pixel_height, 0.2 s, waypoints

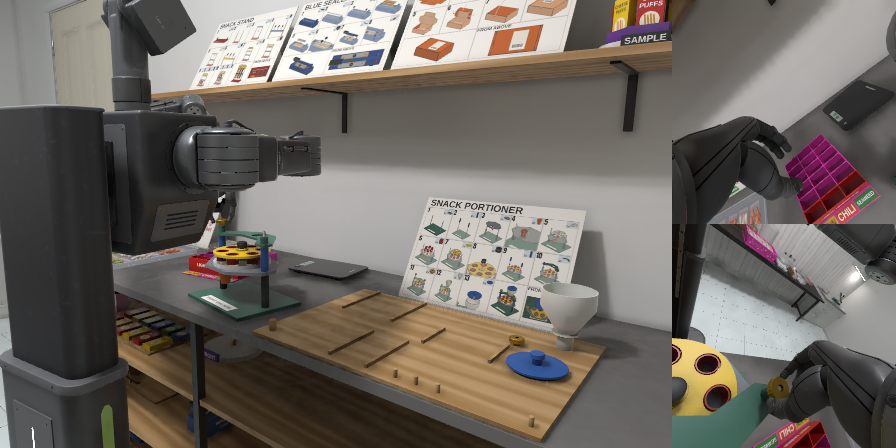R -312 211 1336, 0 100 1, -98 0 -22, 17, tips 13 20 104, 13 61 105, 5 37 63, -8 34 56, -18 33 50. L -340 88 1489, 0 100 0, -52 0 -86, 32, tips 12 -17 105, 20 -62 106, 5 -61 105, -8 -34 55, -18 -33 50. Base. Camera 420, 0 16 99, 100 -1 0

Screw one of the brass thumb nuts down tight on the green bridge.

R220218209500500500498t499499500i500495500m500500499r500500500l500500500 L222170332499500499499t500500500i499500500m500500500r500500500l500500500 B500500500
